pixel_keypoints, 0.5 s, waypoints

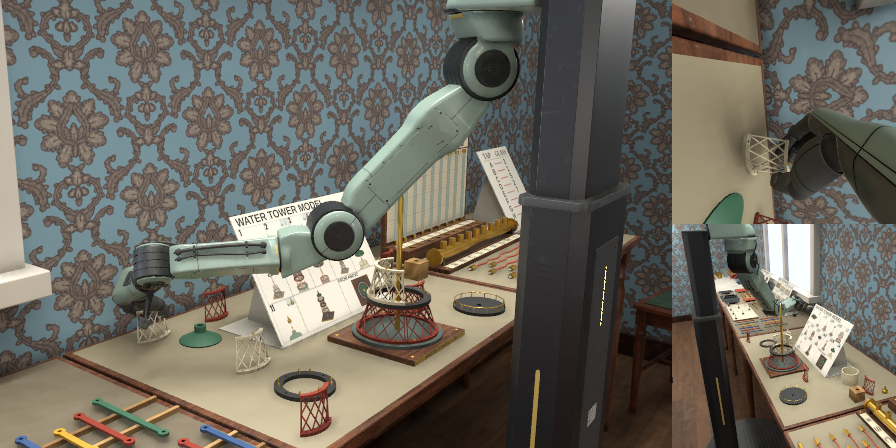R -391 188 1534, 28 48 83, -92 -11 37, 24, tips 19 34 149, 30 78 150, 8 78 150, -14 49 80. Base. Camera 1348, 1 -98 -22

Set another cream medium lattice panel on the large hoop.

R291595500324629503315627498t501512499i500488499m500490499r500499499
